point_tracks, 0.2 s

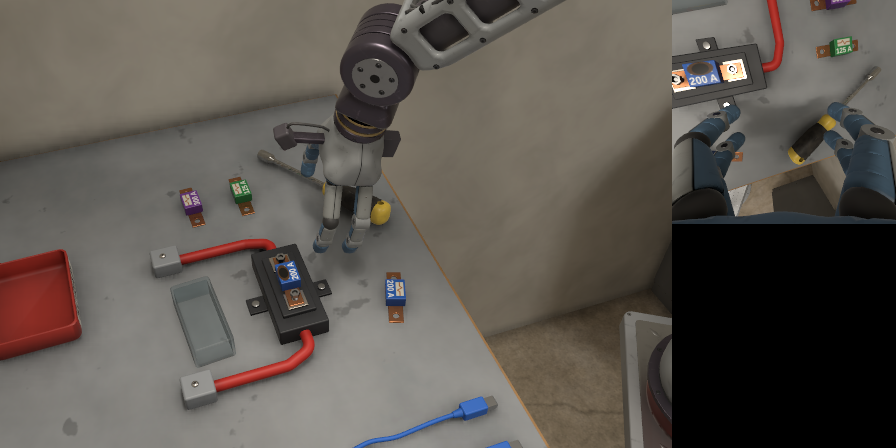R -9 -24 941, -23 57 79, -15 -82 55, 98, tips 18 -57 147, 18 57 147, -18 57 147, -18 -57 147. Base. Camera 715, 0 -71 -70
0: (351.5, 140.8, 0.846)
1: (335.0, 243.1, 0.909)
2: (321.2, 166.7, 0.974)
3: (0.018, -0.057, 0.147)
4: (0.018, 0.057, 0.147)
5: (-0.018, 0.057, 0.147)
6: (-0.018, -0.057, 0.147)
base: (0.000, 0.000, 0.000)

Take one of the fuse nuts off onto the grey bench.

0: (332.4, 160.9, 0.818)
1: (341.9, 259.8, 0.886)
2: (293.8, 200.3, 0.932)
3: (0.018, -0.052, 0.147)
4: (0.018, 0.046, 0.147)
5: (-0.018, 0.046, 0.147)
6: (-0.018, -0.046, 0.147)
